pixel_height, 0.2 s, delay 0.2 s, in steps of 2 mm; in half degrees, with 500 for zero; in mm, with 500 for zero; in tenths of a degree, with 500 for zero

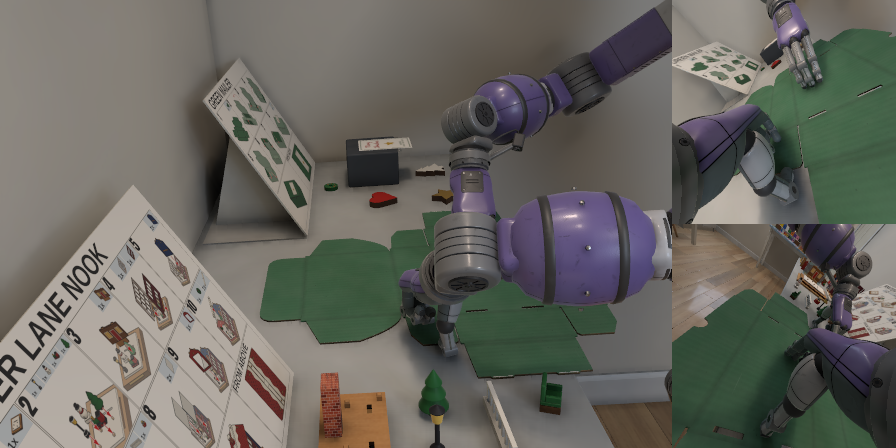R 195 478 925, -2 100 -3, -13 -3 -99, 96, tips 15 -13 122, 21 106 124, 4 107 125, -13 107 122. L 97 494 733, -4 99 9, 25 10 -96, 28, tips 16 -17 107, 16 -76 108, 6 -44 74, -10 -40 66. Base. Camera 1273, -3 40 92, 100 7 0

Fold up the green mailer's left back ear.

R480260392503500498500t502501500i500500500m501498502r500500500 L433326393500500500499t501499500m500500499r500500500
